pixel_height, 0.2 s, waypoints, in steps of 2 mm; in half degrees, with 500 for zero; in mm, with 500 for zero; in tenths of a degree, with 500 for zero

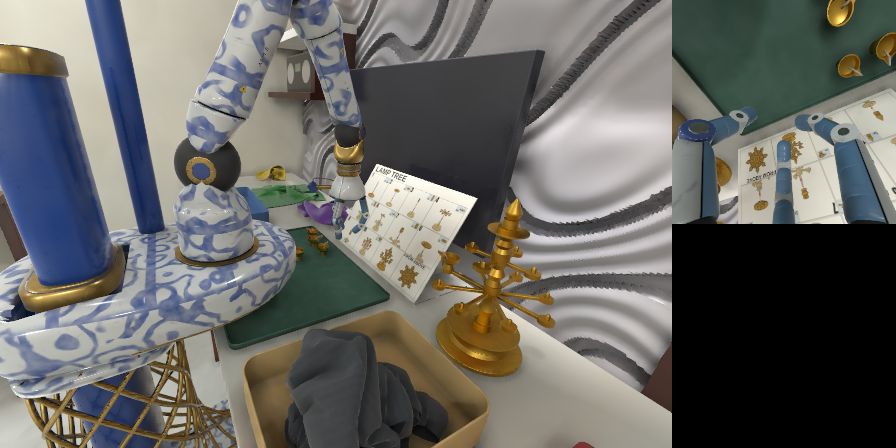R 41 324 748, 2 100 2, 47 -3 88, 43, tips 0 -43 147, 20 12 147, -20 12 147. Base. Camera 1255, 1 39 92, 100 -4 0

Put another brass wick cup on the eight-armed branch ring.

R327227457500495501499t500500500i501501500m500500500 B500500500
